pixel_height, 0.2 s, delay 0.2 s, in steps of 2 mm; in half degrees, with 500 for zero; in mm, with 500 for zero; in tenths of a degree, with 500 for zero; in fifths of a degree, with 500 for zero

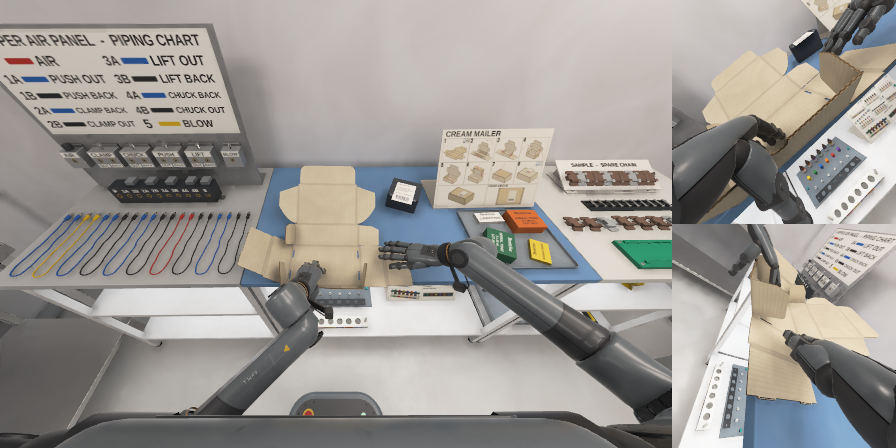R 236 641 371, -5 99 12, -88 -11 46, 28, tips 58 103 74, 33 143 96, 6 153 101, -22 145 97. L -61 644 307, 5 99 10, -16 11 -98, 96, tips 17 13 122, 29 -106 123, 6 -110 124, -18 -107 121. Base. Head 0 49. Camera 1515, 0 75 66, 100 0 0

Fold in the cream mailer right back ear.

R412262431505508497500t500500500i500500500r500499501 L315289429494500500500t500499500i500499500m500502502r500500500 B500500500 E500500
